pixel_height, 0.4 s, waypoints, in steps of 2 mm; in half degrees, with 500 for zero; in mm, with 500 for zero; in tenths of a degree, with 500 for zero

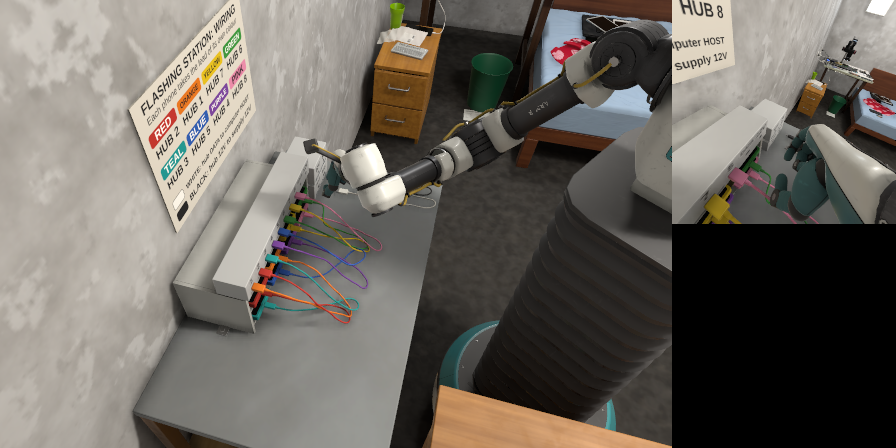R -21 800 798, -39 92 6, 16 0 99, 10, tips 17 29 106, 17 65 108, 6 43 74, -10 40 66, -21 39 59. Base. Camera 1768, 0 76 65, 100 0 0

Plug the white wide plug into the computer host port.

R326185484500501499501t500499500i500501500m500500500r500500500l500500500 B515484392
